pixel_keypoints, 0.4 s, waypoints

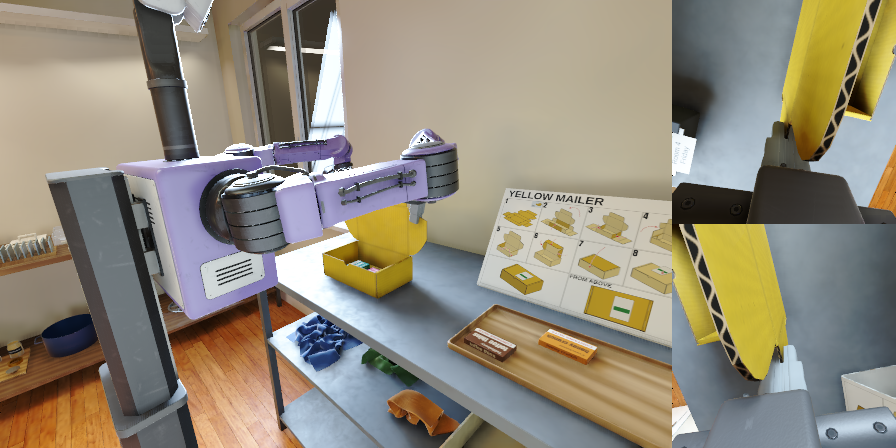R 234 -17 950, -4 91 42, 80 -22 56, 2. L 55 -63 1160, 21 97 13, -74 24 -63, 2. Base. Camera 469, -8 -96 -27

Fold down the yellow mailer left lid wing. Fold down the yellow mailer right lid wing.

R572436486570494501574493488 L502427474511476487511475484 B500500500
